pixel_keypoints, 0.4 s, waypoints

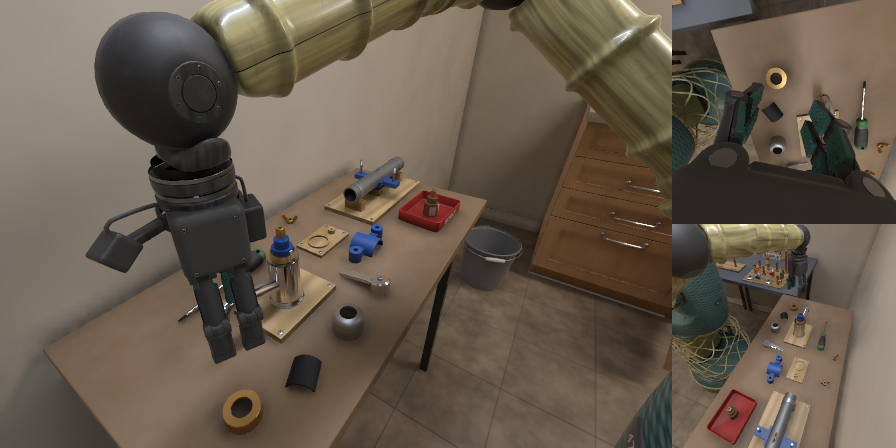R -116 99 348, -1 85 53, -49 -47 73, 61. Camera 1199, 0 -86 -52

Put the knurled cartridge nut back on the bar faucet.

R380647609420788614381720564
